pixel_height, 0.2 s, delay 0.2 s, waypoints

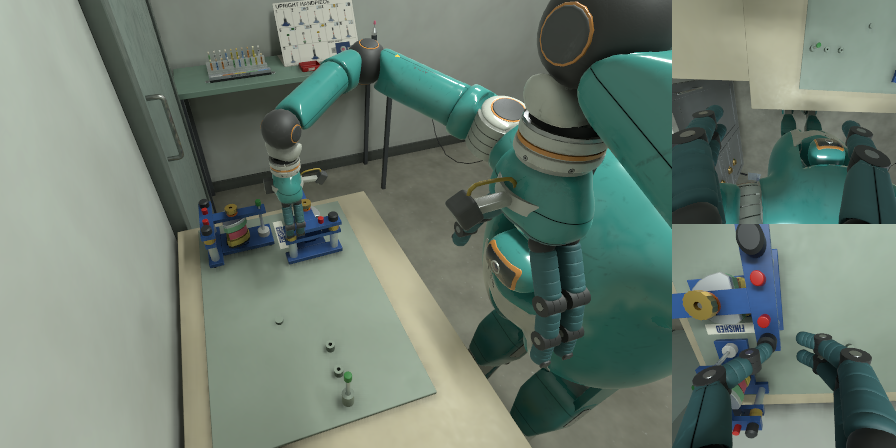R -112 566 643, -2 100 1, 30 2 -95, 26, tips 0 -22 144, 12 21 147, -12 22 147. L 157 301 248, 0 100 0, -30 0 95, 126, tips 0 75 145, 12 -74 147, -12 -74 147. Base. Camera 707, -2 66 75, 100 2 0

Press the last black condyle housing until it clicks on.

R292229127499500498501t500499502i500499500m500500500 L498282406500500500500 B500500500
